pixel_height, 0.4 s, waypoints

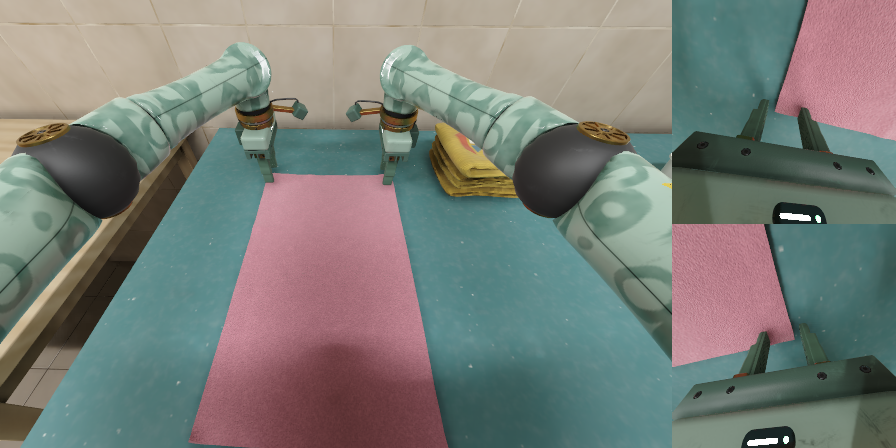R 116 376 488, -1 100 5, 1 -5 100, 42. L -152 374 494, 1 100 6, 0 6 -100, 42. Base. Head 0 49. Camera 399, 0 75 66, 100 0 0

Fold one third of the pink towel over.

R386165042501500500501 L268162044501500500501 B500500500 E500500
